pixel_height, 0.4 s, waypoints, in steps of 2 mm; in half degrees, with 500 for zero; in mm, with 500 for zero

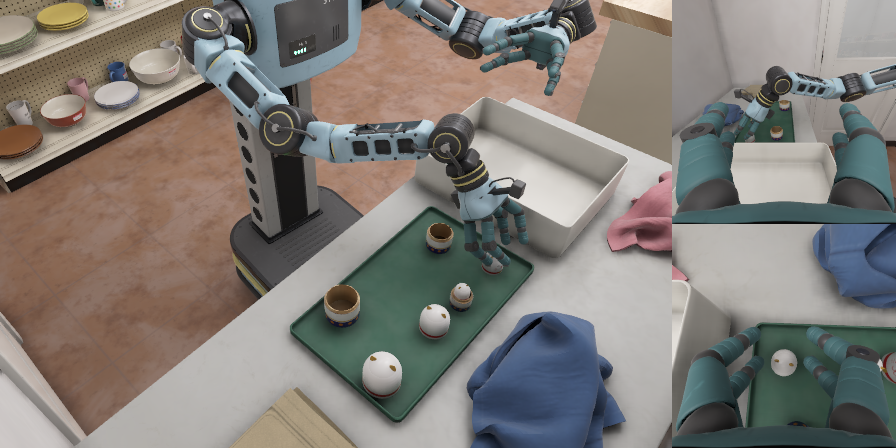R 278 721 620, 46 79 -40, -65 0 -76, 47, tips 19 -32 131, 19 31 131, -19 31 131, -19 -31 131. L 326 535 896, -68 7 -73, -73 3 68, 112, tips 19 66 131, 19 -66 131, -19 -66 131, -19 66 131. Camera 1589, -2 72 69, 100 2 0

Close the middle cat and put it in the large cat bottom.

R500259418t500500500i500500500m500500500r500500500 L518069527500500500500
